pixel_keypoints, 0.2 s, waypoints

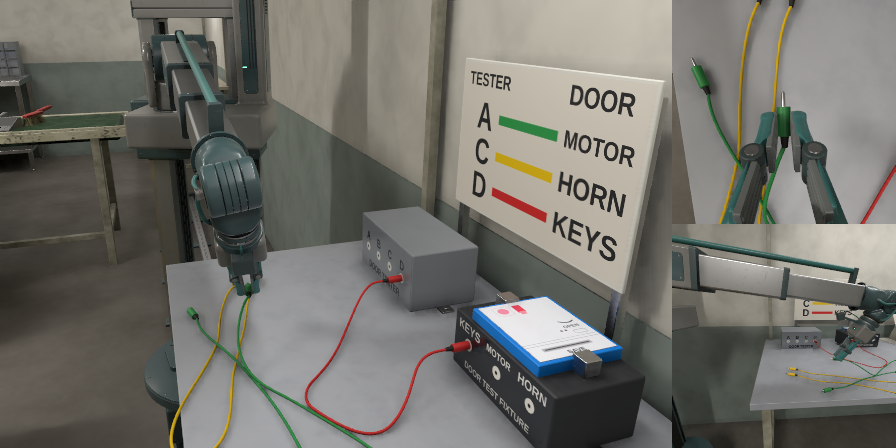R -143 96 901, -3 64 77, 98 -14 16, 11. Base. Camera 487, 0 -94 -35

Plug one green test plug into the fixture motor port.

R415522454428593461441591455 B500500500
